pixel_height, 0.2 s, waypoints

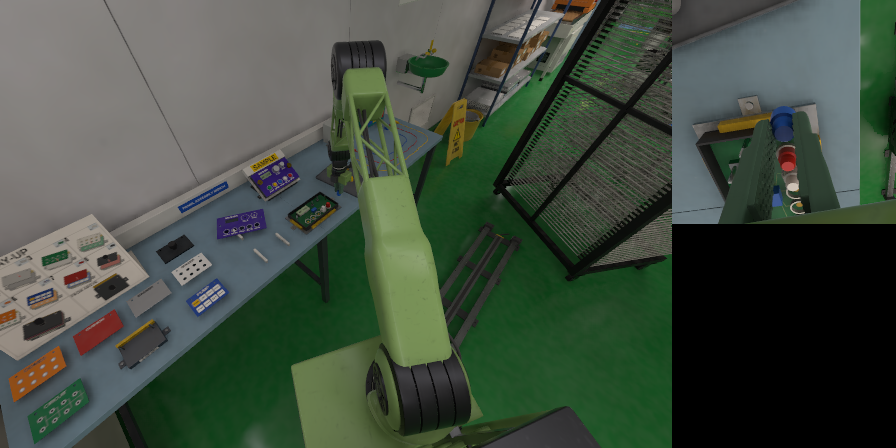R 14 864 962, 0 100 1, 78 0 -63, 17. Base. Camera 934, 0 75 66, 100 0 0

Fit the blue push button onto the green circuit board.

R330196070499493501496 B500500500
